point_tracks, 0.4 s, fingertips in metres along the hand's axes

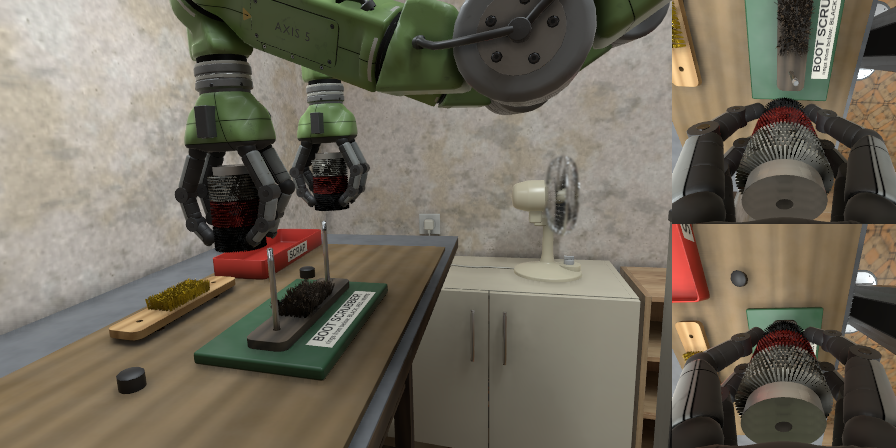R -8 -45 755, 6 98 18, 94 1 -34, 40, tips 20 -28 146, 18 28 146, -18 27 146, -18 -28 145. L -109 7 514, 6 98 19, 94 1 -34, 40, tips 19 28 145, 18 -28 145, -18 -28 146, -18 28 146. Base. Camera 267, -6 -98 -18
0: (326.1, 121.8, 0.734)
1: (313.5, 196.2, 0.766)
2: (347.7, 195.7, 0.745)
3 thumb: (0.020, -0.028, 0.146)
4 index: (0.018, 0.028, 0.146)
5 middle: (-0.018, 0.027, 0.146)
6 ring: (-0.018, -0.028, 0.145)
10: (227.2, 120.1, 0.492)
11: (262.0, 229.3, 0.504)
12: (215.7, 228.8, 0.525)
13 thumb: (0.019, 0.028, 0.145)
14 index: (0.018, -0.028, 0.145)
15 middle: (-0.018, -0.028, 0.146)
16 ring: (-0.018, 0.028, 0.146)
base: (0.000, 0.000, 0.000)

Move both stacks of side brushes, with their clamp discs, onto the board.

0: (337.9, 138.6, 0.794)
1: (329.8, 206.8, 0.823)
2: (354.0, 206.7, 0.808)
3 thumb: (0.019, -0.007, 0.138)
4 index: (0.018, -0.002, 0.134)
5 middle: (-0.018, -0.003, 0.134)
6 ring: (-0.018, 0.002, 0.136)
10: (180.2, 146.2, 0.449)
11: (212.8, 264.9, 0.463)
12: (176.3, 263.3, 0.478)
13 thumb: (0.018, 0.008, 0.138)
14 index: (0.018, 0.000, 0.135)
15 middle: (-0.018, 0.001, 0.135)
16 ring: (-0.018, -0.001, 0.134)
